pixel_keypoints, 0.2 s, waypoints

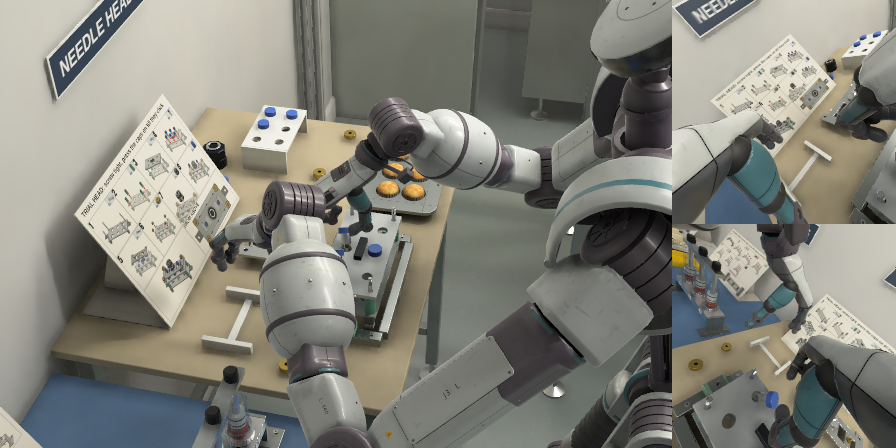R 0 23 1835, 1 77 64, -99 12 -12, 28, tips 24 25 133, 25 91 135, 8 55 93. L -145 91 1754, 2 77 64, 81 36 -47, 119, tips 22 14 152, 30 -130 153, 6 -130 155. Base. Camera 1349, -3 -77 -64

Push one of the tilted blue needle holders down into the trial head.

R498444499509517499488519500t500501500i499500500m500500500 L416497500t500500500i500500501m500499500 B500500500
